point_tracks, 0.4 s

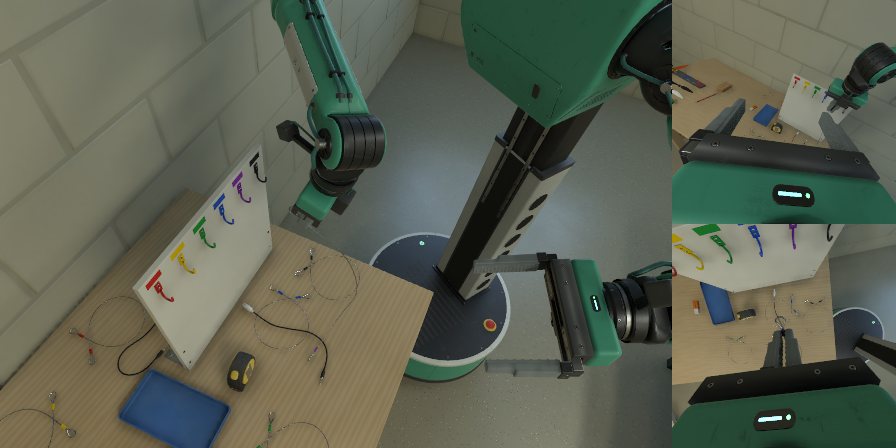R -50 -11 750, -34 46 82, 42 -71 57, 5. L 179 104 514, -98 6 19, 5 -85 52, 110. Base. Camera 1778, 6 -60 -80
0: (328.5, 178.2, 0.651)
1: (302.0, 221.9, 0.742)
2: (308.8, 211.6, 0.757)
10: (601.3, 310.0, 0.491)
11: (481.7, 262.1, 0.547)
12: (496.4, 369.5, 0.480)
base: (0.000, 0.000, 0.000)

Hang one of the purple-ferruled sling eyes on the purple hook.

0: (309.2, 172.6, 0.711)
1: (291.6, 214.9, 0.804)
2: (296.7, 207.4, 0.816)
10: (601.7, 310.2, 0.490)
11: (482.0, 262.3, 0.547)
12: (496.8, 369.8, 0.480)
